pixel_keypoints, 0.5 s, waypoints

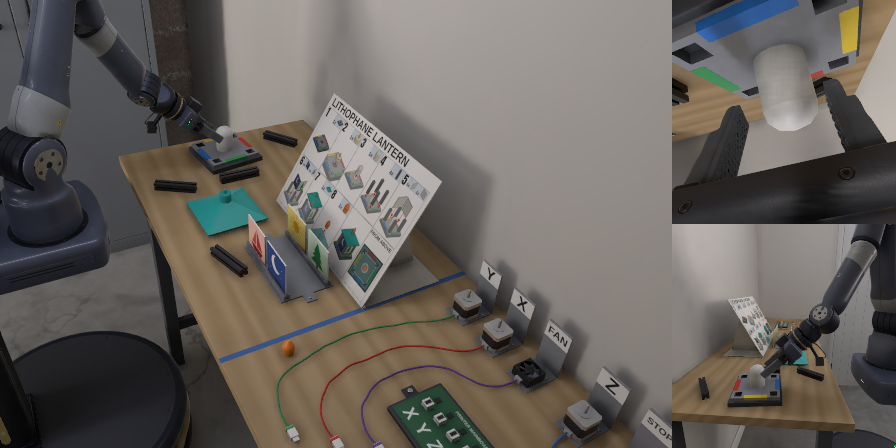R -328 -245 1601, 59 36 72, -50 -54 68, 60. Base. Camera 850, 5 -80 -59

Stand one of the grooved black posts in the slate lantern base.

R297330454337384447336365446 B500500500
